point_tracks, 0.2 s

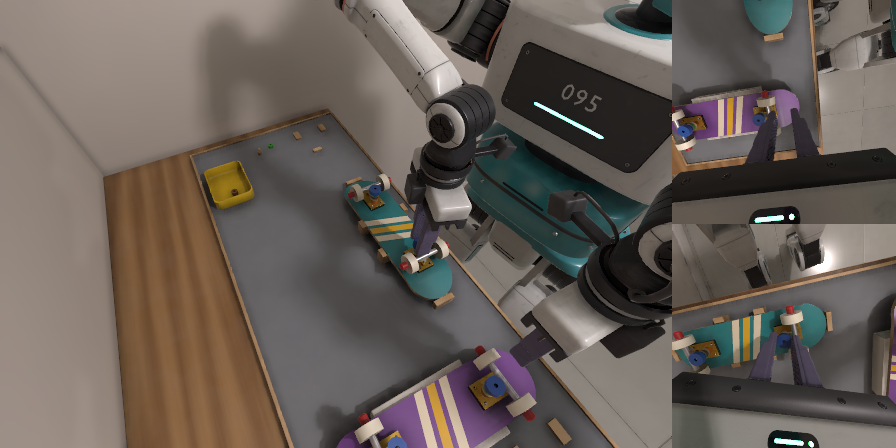R 153 30 599, 2 61 79, 10 79 -61, 24. L 255 162 430, 2 61 79, 90 -36 25, 23. Base. Camera 588, -2 -61 -79
0: (433.8, 195.0, 0.504)
1: (416.5, 230.2, 0.613)
2: (422.8, 249.9, 0.586)
10: (584.6, 311.1, 0.335)
11: (543.5, 340.3, 0.435)
12: (518.4, 355.3, 0.424)
base: (0.000, 0.000, 0.000)

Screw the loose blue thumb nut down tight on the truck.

0: (433.9, 195.0, 0.504)
1: (418.8, 226.9, 0.617)
2: (420.6, 253.6, 0.581)
10: (584.5, 311.1, 0.335)
11: (543.4, 340.3, 0.435)
12: (518.3, 355.3, 0.424)
